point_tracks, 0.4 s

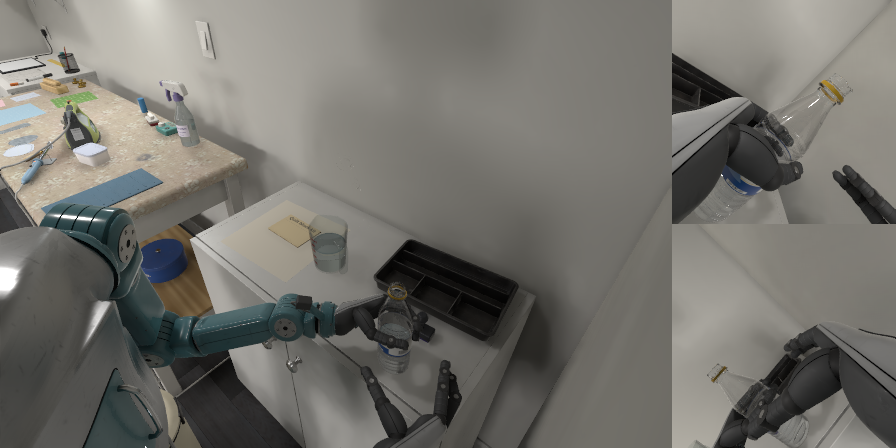R 105 220 556, -3 -60 80, 100 -5 0, 96, tips 15 -12 123, 21 106 124, 4 106 125. L 126 191 642, 73 41 -55, -68 48 -55, 20, tips 16 -26 122, 21 -65 124, 4 -58 125. Camera 655, -3 -80 -60
0: (423.0, 461.0, 0.460)
1: (366.4, 373.2, 0.555)
2: (444.4, 369.5, 0.556)
3: (0.015, -0.012, 0.123)
4: (0.021, 0.106, 0.124)
5: (0.004, 0.106, 0.125)
10: (355.3, 298.3, 0.708)
11: (401.7, 342.1, 0.631)
12: (415.0, 327.1, 0.653)
13: (0.016, -0.026, 0.122)
14: (0.021, -0.065, 0.124)
15: (0.004, -0.058, 0.125)

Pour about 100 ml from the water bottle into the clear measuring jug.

0: (423.0, 461.1, 0.460)
1: (366.4, 373.3, 0.555)
2: (444.4, 369.6, 0.556)
3: (0.015, -0.010, 0.124)
4: (0.021, 0.104, 0.125)
5: (0.004, 0.103, 0.125)
10: (355.2, 298.8, 0.709)
11: (404.0, 339.6, 0.636)
12: (412.4, 330.2, 0.650)
13: (0.018, -0.040, 0.119)
14: (0.021, -0.055, 0.121)
15: (0.004, -0.050, 0.122)
